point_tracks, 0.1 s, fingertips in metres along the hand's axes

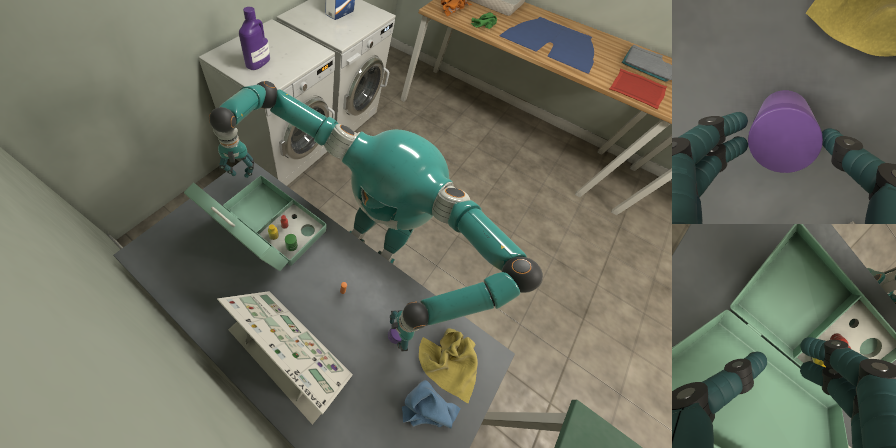R -344 -186 1125, -4 51 86, 99 -7 9, 28, tips 0 -23 145, 12 22 147, -12 21 147. L 214 376 1085, -5 51 86, 9 86 -50, 61, tips 0 40 146, 12 -38 147, -12 -39 147. Base. Camera 1967, 5 -51 -86
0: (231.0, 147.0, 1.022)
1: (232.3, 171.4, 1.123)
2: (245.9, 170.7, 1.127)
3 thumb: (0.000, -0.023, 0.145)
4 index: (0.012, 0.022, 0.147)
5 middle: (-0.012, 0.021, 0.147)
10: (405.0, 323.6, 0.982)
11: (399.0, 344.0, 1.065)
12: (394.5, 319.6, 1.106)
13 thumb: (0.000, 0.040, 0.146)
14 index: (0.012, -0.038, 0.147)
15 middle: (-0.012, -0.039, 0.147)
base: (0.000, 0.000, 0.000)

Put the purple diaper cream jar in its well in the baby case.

0: (231.0, 146.9, 1.022)
1: (232.2, 171.4, 1.123)
2: (245.9, 170.7, 1.127)
5 middle: (-0.012, 0.021, 0.146)
10: (404.6, 323.9, 0.987)
11: (398.5, 343.0, 1.072)
12: (394.5, 321.1, 1.109)
13 thumb: (0.000, 0.035, 0.146)
14 index: (0.012, -0.033, 0.147)
15 middle: (-0.012, -0.034, 0.147)
